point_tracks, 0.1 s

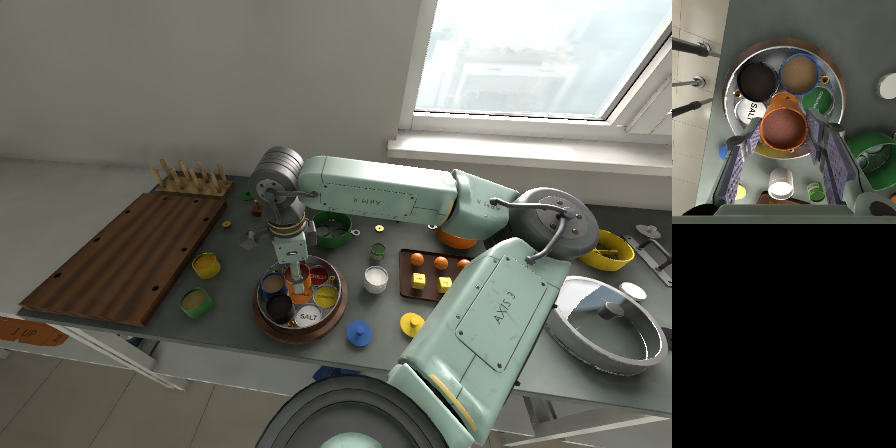R -84 106 537, 0 71 70, -22 -69 69, 54. Base. Camera 552, 0 -71 -70
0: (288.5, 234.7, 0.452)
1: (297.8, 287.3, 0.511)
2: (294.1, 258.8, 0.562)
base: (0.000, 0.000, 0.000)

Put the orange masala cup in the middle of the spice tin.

0: (289.2, 238.1, 0.458)
1: (298.0, 287.6, 0.521)
2: (294.8, 262.9, 0.565)
